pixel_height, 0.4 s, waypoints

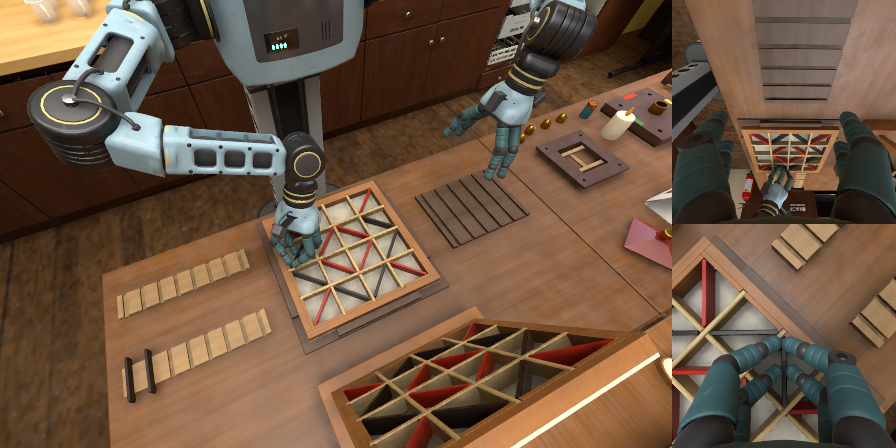R -93 584 313, -14 92 -37, -94 0 35, 0, tips 19 -10 129, 19 6 127, -19 9 131, -19 -9 131. L 271 450 477, -27 95 -12, 42 0 -91, 112, tips 19 66 131, 19 -66 131, -19 -66 131, -19 66 131. Base. Camera 622, -1 83 56, 100 1 0

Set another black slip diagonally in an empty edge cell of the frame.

R294256037501500500500t500523486i500471478m500464473r500536474 L473150172t500500500i500500500m500500500r500500500 B500500500
